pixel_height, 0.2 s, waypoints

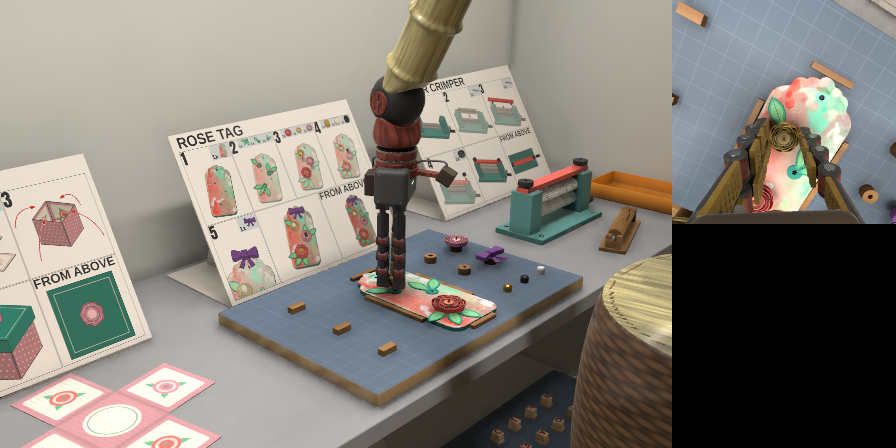R 87 516 1198, -1 100 0, 26 0 97, 32. Camera 582, 0 34 94, 100 1 0

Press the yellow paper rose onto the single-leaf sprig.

R393272062500501500490
